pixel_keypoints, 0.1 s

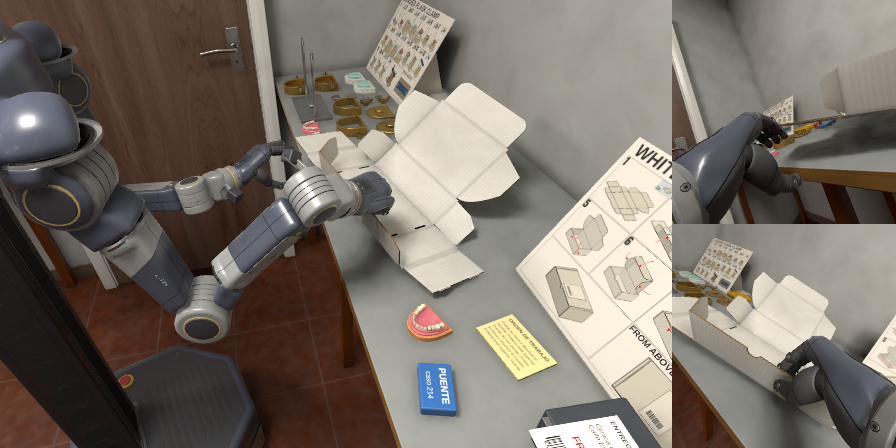R 55 -31 843, 5 41 91, 78 -59 22, 0, tips 16 38 124, 24 51 125, 6 48 123, -10 43 56, -22 42 51. L -115 -132 1051, 72 17 67, -28 96 6, 58, tips 15 -11 125, 21 -84 126, 4 -84 125, -13 -84 122, -27 -83 111. Base. Camera 598, -3 -78 -62

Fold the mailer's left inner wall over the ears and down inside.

R530429495523480497533468498t504536480i494480489m499486491r500500499l501499501 L410398500448439500457397500t500500500i499500499m500501500r500500500l499496498 B500500500
